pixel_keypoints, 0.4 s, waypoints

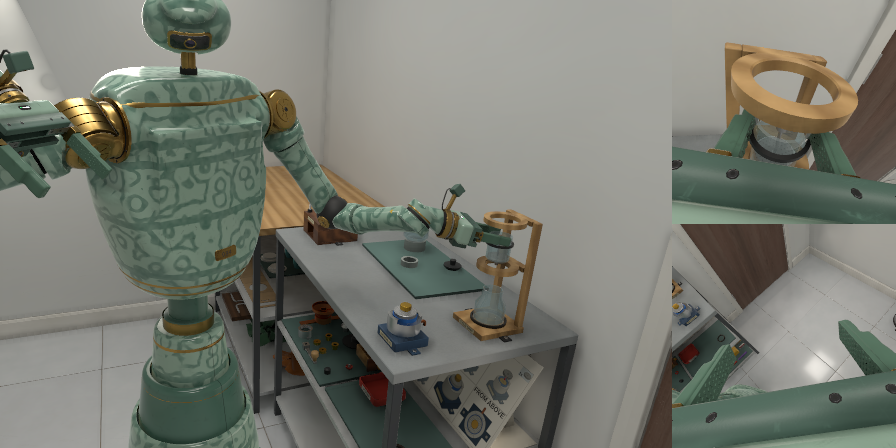R -360 -64 711, 70 72 3, -25 28 -93, 110. L 393 29 1248, 96 21 16, 8 34 -94, 55. Base. Camera 673, 5 -94 -34

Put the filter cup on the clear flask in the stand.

R175334500 L615516508666539512657524504 B500500500
